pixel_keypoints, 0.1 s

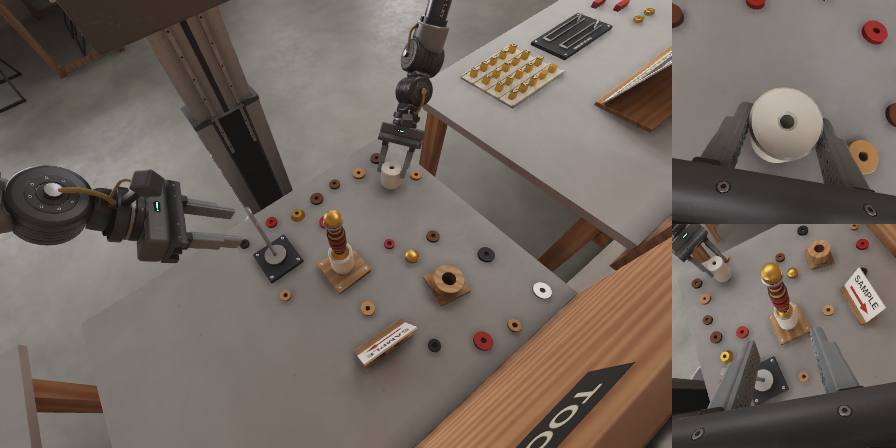R -167 4 498, 73 11 67, 35 78 -51, 47. L 154 -147 884, -22 93 30, -90 -31 30, 55. Base. Camera 756, -11 -51 -85

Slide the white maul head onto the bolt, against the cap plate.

R305488500 L559344448535408451557419452
